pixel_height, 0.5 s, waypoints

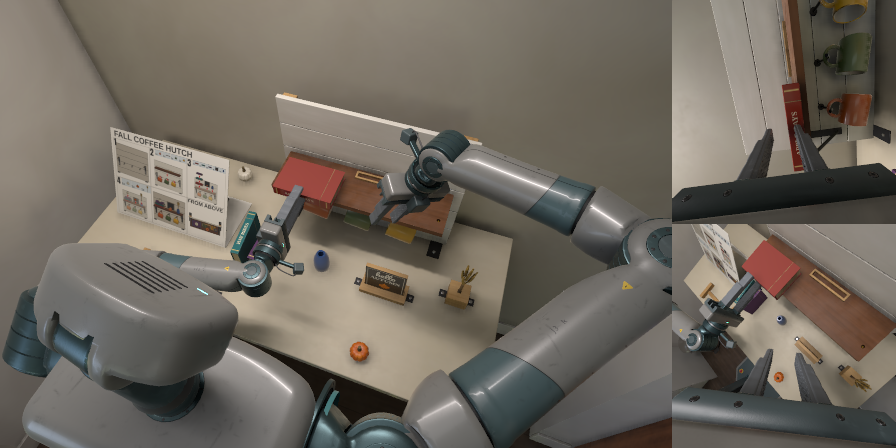R 92 789 550, -32 93 17, 93 27 26, 40. L -118 906 703, 35 0 94, 0 100 0, 40. Base. Camera 1200, -2 83 56, 100 2 0

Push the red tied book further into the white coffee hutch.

R384216411 L302185295500500500500 B500500500
